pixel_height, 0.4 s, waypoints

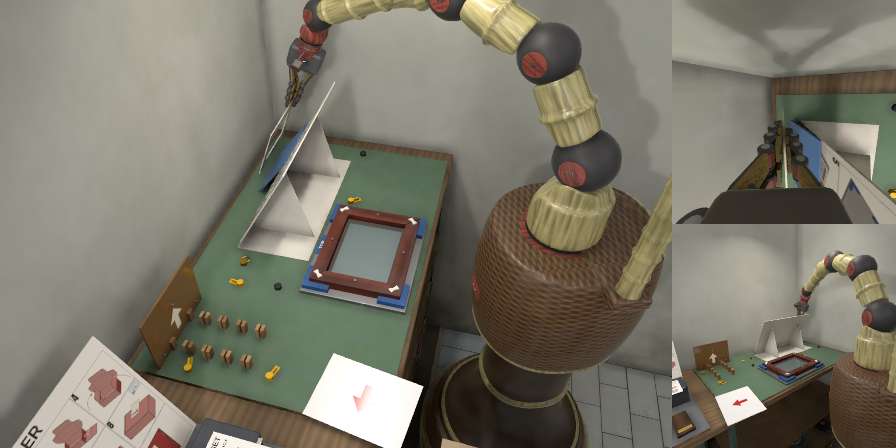R -149 850 1411, -32 94 10, 91 34 -25, 2. Base. Camera 1035, -2 69 72, 100 3 0

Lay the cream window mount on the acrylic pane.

R299064323499500501498 B500500500
